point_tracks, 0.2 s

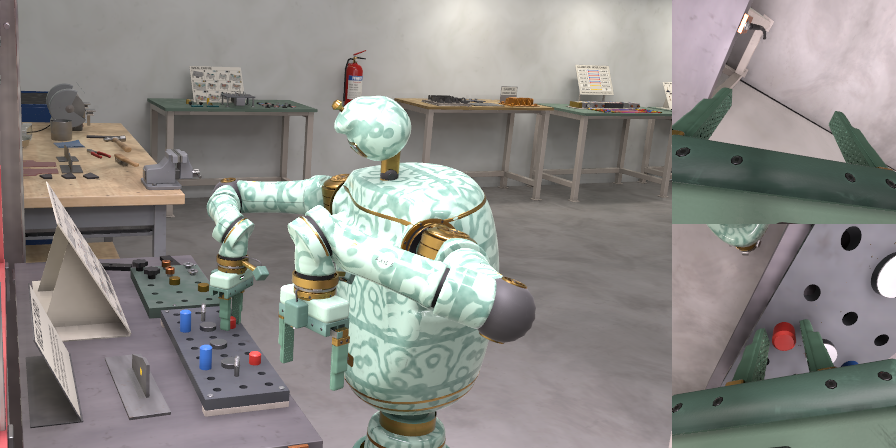R -233 216 1864, -6 97 25, -40 21 -89, 36. L -38 220 1292, -5 97 25, 66 22 -72, 110. Base. Camera 728, 6 -97 -25
0: (231.3, 268.7, 1.834)
1: (236.2, 316.6, 1.889)
2: (223.2, 324.4, 1.839)
10: (313.6, 292.3, 1.262)
11: (338.1, 381.4, 1.245)
12: (283.9, 352.5, 1.339)
base: (0.000, 0.000, 0.000)

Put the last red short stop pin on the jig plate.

0: (231.3, 268.7, 1.834)
1: (236.3, 316.6, 1.889)
2: (223.3, 324.4, 1.839)
10: (313.6, 292.2, 1.262)
11: (338.1, 381.3, 1.245)
12: (283.9, 352.4, 1.339)
